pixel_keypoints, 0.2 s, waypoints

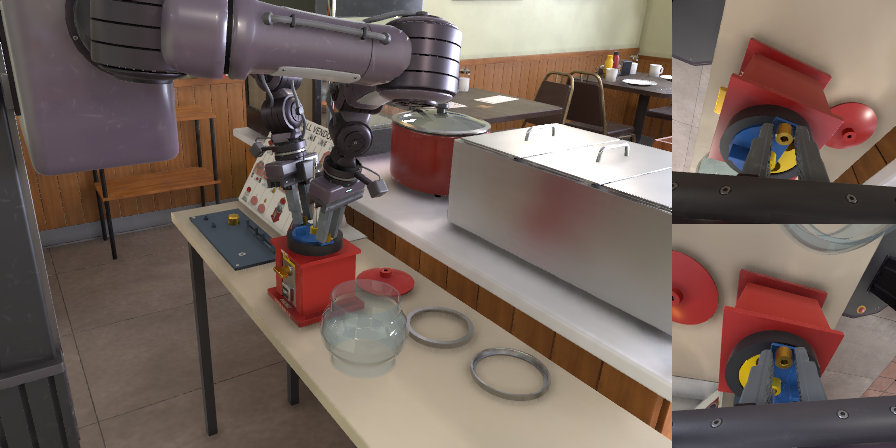R -17 17 1091, -20 83 52, -63 29 -72, 21. L -67 -16 1167, 18 95 24, 64 -30 71, 21. Base. Camera 618, 1 -92 -39

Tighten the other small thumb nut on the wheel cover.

R506427511491508496489515506 L452403490468484495465489505 B500500500
